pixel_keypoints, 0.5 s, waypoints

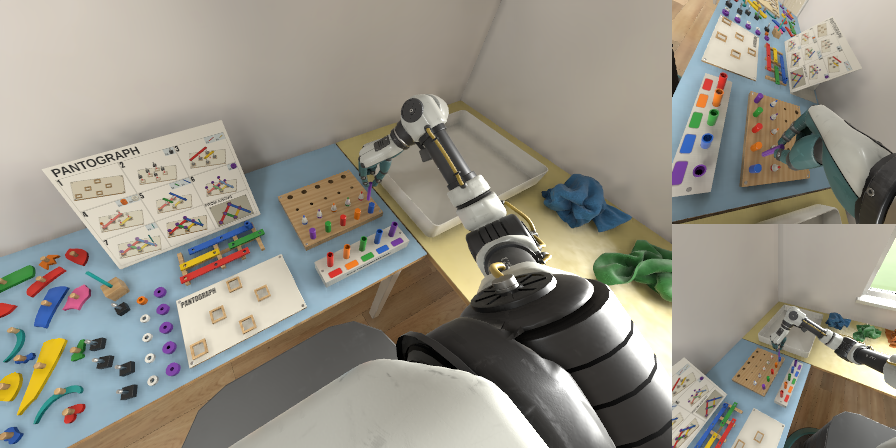R 97 -114 722, -1 57 82, -100 4 -4, 0, tips 15 38 125, 16 58 126, 6 45 66, -10 42 59, -22 40 53. Base. Head -29 54. Camera 702, 1 -57 -82

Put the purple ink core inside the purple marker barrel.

R575418422566468436560472429t501508498i501492498m500499500r500500500l500500500 E500500
